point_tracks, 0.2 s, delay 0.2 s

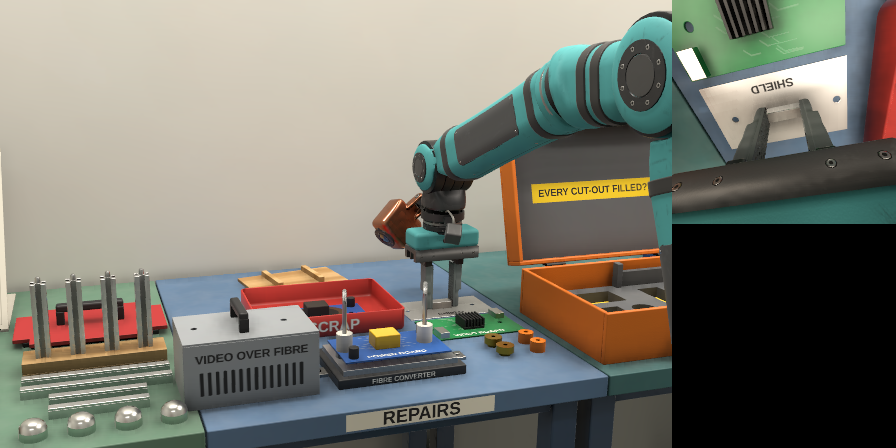R 173 125 1396, 0 97 23, -95 7 -29, 35. Camera 454, 0 -97 -23
0: (441.4, 227.9, 1.369)
1: (454.6, 296.9, 1.404)
2: (424.1, 300.0, 1.388)

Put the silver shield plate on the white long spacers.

0: (438.9, 203.8, 1.342)
1: (449.6, 274.9, 1.376)
2: (424.1, 277.4, 1.363)
